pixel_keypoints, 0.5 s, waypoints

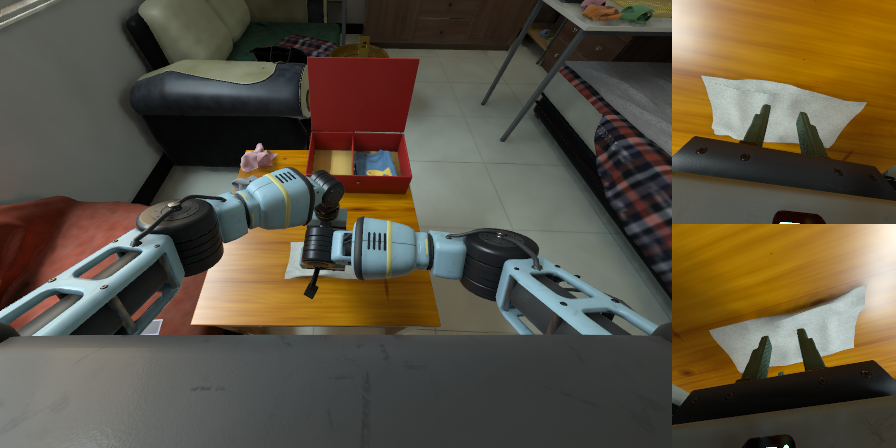R -31 124 654, 1 36 93, -100 -6 3, 37. L -26 50 705, -1 66 75, 100 5 -4, 38. Base. Head 0 58. Camera 1217, 0 -53 -85

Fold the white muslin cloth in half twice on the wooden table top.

R487557558 L491495543 B500500500
